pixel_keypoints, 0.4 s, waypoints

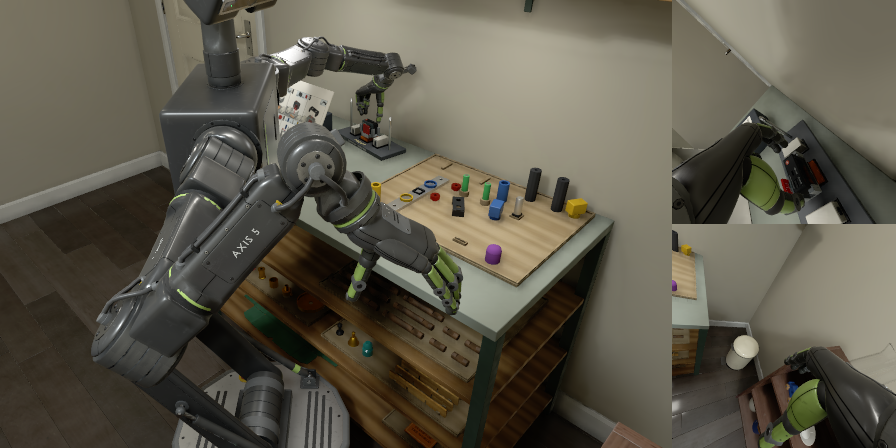R 81 87 671, 1 84 55, 100 0 -2, 96, tips 15 -12 123, 21 106 124, 4 106 125, -13 107 122, -28 104 102. L 120 -374 1829, -4 85 53, 55 46 -69, 68, tips 15 -5 125, 24 -88 125, 6 -88 125, -10 -40 62, -21 -40 56. Base. Camera 801, -1 -84 -55

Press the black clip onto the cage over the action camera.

R568481500 L534280495540336498527326494t500500500i500500500m500500500r500499504l500501503 B500500500
